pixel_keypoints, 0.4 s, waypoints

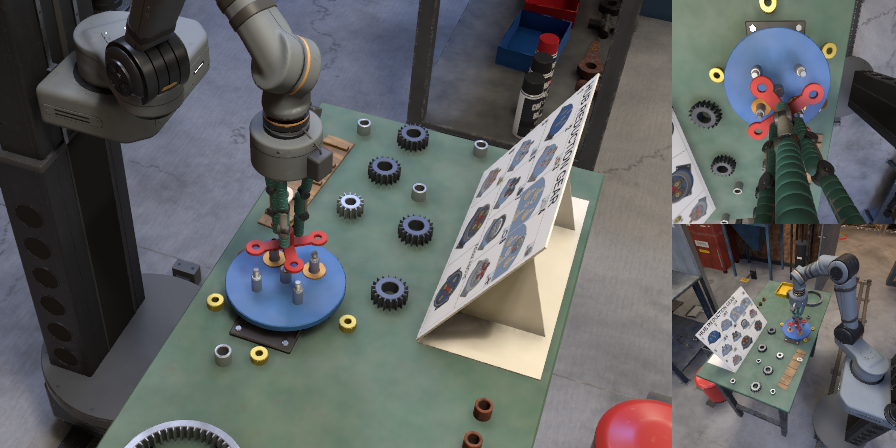R -74 10 1431, -3 73 69, -93 22 -28, 21. Base. Camera 1135, 3 -72 -70

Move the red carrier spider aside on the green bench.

R439377534446458535434476530 B500500500
